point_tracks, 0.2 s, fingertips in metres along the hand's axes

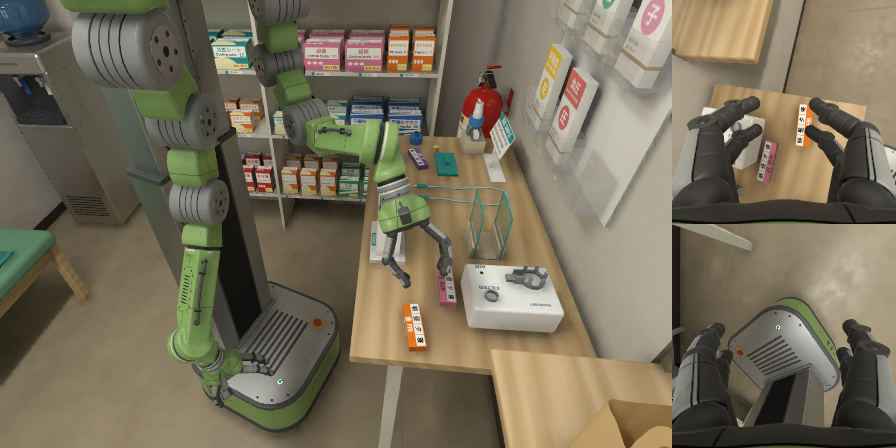R -244 415 1044, 28 63 72, -85 51 -11, 126, tips 18 -74 147, 18 74 147, -18 74 147, -18 -74 147. L 163 90 742, 34 93 10, -93 32 16, 54, tips 18 35 147, 18 -35 146, -18 -35 146, -18 34 146. Base. Camera 1508, -3 -75 -66
0: (219.5, 363.9, 0.957)
1: (266.4, 365.9, 1.052)
2: (217.4, 396.5, 1.036)
3 thumb: (0.018, -0.074, 0.147)
4 index: (0.018, 0.074, 0.147)
5 middle: (-0.018, 0.074, 0.147)
6 ring: (-0.018, -0.074, 0.147)
10: (401.3, 210.7, 0.731)
11: (403.3, 277.1, 0.748)
12: (441.6, 265.0, 0.736)
13 thumb: (0.018, 0.035, 0.147)
14 index: (0.018, -0.035, 0.146)
15 middle: (-0.018, -0.035, 0.146)
16 ring: (-0.018, 0.034, 0.146)
base: (0.000, 0.000, 0.000)

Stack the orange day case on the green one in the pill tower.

0: (219.5, 364.0, 0.957)
1: (266.4, 365.9, 1.052)
2: (217.3, 396.6, 1.036)
10: (404.7, 219.0, 0.731)
11: (401.9, 283.0, 0.761)
12: (440.4, 273.4, 0.750)
14 index: (0.018, -0.034, 0.146)
15 middle: (-0.018, -0.034, 0.146)
